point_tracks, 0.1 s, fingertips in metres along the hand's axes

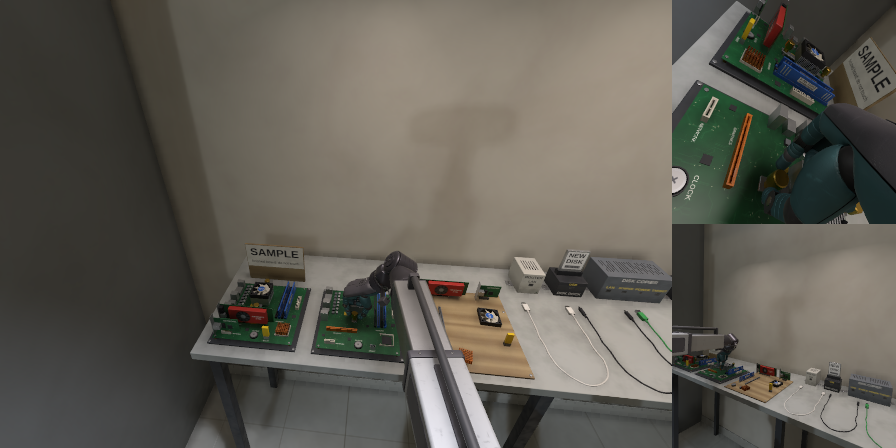R 56 268 975, -2 86 51, -92 -22 33, 5, tips 16 30 122, 17 66 122, 6 34 81, -8 31 74, -18 32 65. Base. Camera 782, 0 -85 -52
0: (355.8, 281.5, 0.914)
1: (357.6, 313.6, 0.970)
2: (349.7, 311.0, 0.979)
3 thumb: (0.016, 0.030, 0.122)
4 index: (0.017, 0.066, 0.122)
5 middle: (0.006, 0.034, 0.081)
6 ring: (-0.008, 0.031, 0.074)
7 little: (-0.018, 0.032, 0.065)
base: (0.000, 0.000, 0.000)

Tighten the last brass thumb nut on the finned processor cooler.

0: (355.7, 281.5, 0.914)
1: (356.7, 313.3, 0.971)
2: (350.5, 311.3, 0.978)
3 thumb: (0.002, 0.035, 0.122)
4 index: (0.029, 0.061, 0.122)
5 middle: (0.007, 0.034, 0.080)
7 little: (-0.018, 0.032, 0.066)
